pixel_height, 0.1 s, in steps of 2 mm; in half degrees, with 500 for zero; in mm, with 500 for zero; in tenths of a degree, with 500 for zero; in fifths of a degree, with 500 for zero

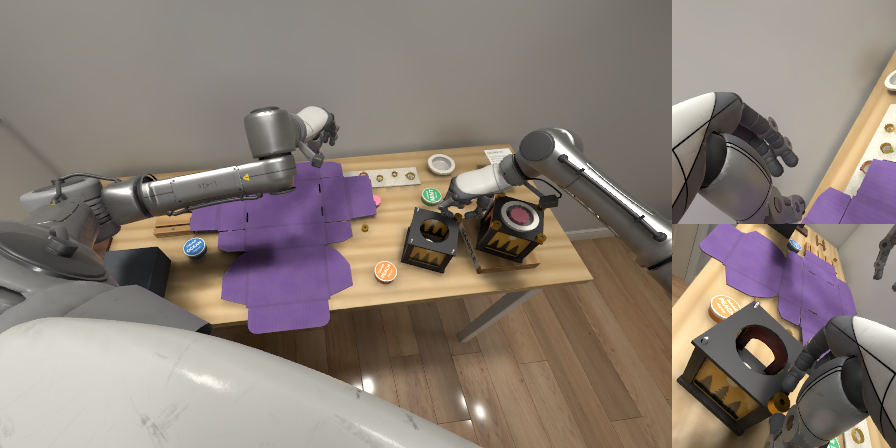R 288 602 425, 1 100 1, -99 1 13, 12, tips 16 30 122, 18 71 124, 7 47 79, -11 43 71. L -29 519 570, 10 95 29, -46 31 -83, 27, tips 15 -29 134, 26 -72 136, 7 -72 135, -11 -44 71. Base. Head 24 56. Camera 1511, 0 83 56, 100 0 0

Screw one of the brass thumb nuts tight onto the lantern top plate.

R456215455499452501501t500500500i500500500m500500501r500500499 L323146496500500500501t500500500i500500500m500501500r500500500 B500500500 E499500
